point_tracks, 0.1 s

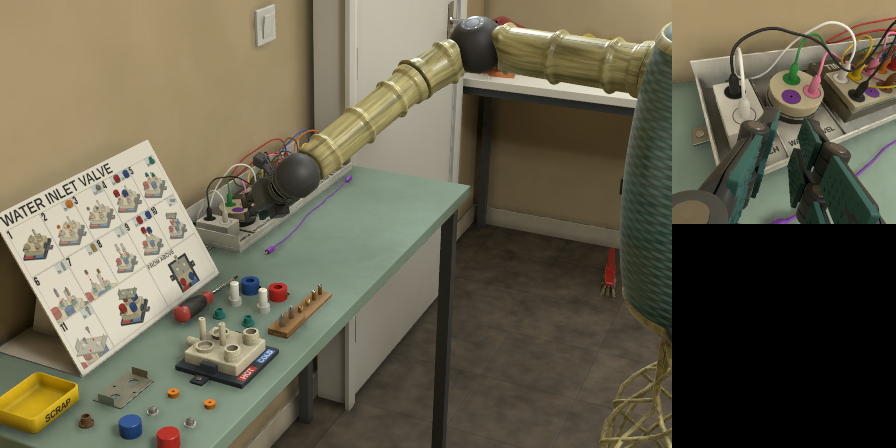R -169 -35 2078, -42 25 87, 88 -13 46, 20. Base. Camera 906, 0 -91 -41
0: (275.4, 190.8, 1.973)
1: (245.8, 207.7, 2.068)
2: (263.3, 205.4, 2.087)
base: (0.000, 0.000, 0.000)

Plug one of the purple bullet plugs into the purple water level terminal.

0: (269.6, 181.1, 1.973)
1: (248.7, 207.0, 2.072)
2: (267.3, 205.7, 2.085)
